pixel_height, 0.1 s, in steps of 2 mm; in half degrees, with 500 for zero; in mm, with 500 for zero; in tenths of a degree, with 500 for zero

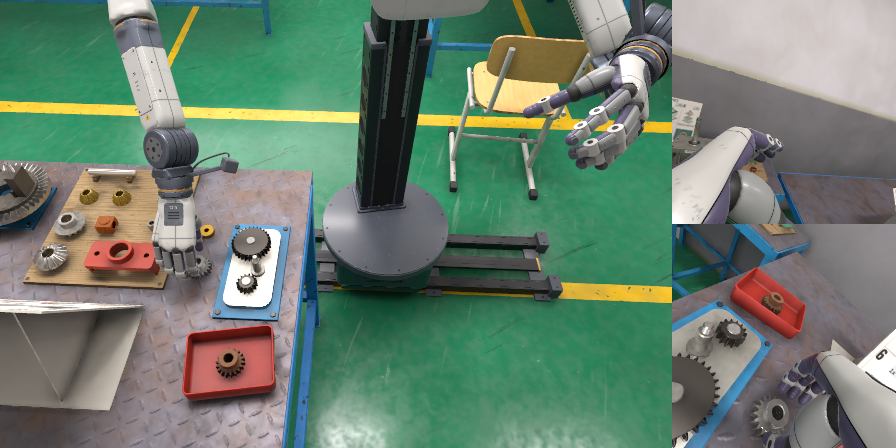R -272 745 509, 0 100 0, 2 0 -100, 44, tips 15 17 124, 21 77 125, 4 76 125, -13 76 121, -28 79 110. L 267 363 446, -87 44 -23, -6 36 93, 96, tips 15 12 123, 21 -106 124, 4 -106 125, -13 -107 122, -28 -104 102. Base. Camera 1547, 0 78 63, 100 0 0

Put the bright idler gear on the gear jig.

R196259398500500500501t500500500m500500500r500499500l500500500 L552124592 B500500500
